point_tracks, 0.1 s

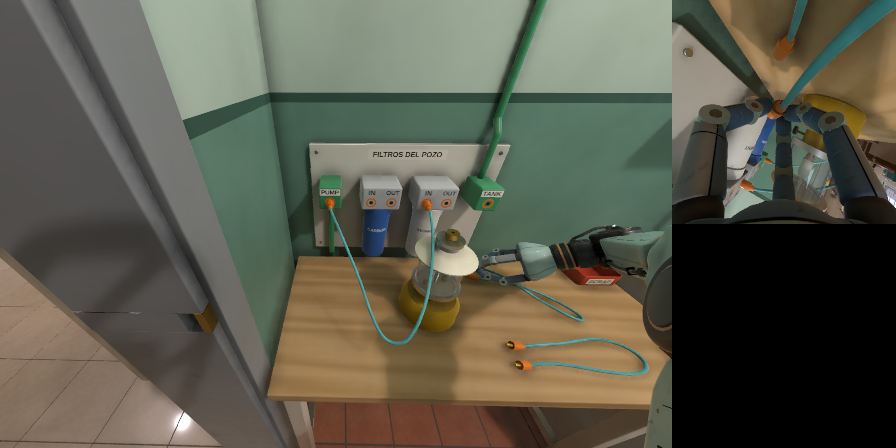R 397 121 614, -72 29 64, -43 53 -73, 10, tips 0 -23 146, 5 5 145, -9 5 147. Base. Camera 523, 0 -82 -57
0: (536.5, 259.0, 0.537)
1: (479.9, 263.4, 0.625)
2: (480.3, 270.9, 0.603)
3: (0.000, -0.023, 0.146)
4: (0.005, 0.005, 0.145)
5: (-0.009, 0.005, 0.147)
base: (0.000, 0.000, 0.000)

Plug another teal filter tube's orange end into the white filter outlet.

0: (548.7, 255.3, 0.498)
1: (486.7, 256.8, 0.591)
2: (486.1, 262.0, 0.578)
3: (0.000, -0.014, 0.142)
4: (0.000, -0.006, 0.139)
5: (-0.006, 0.003, 0.146)
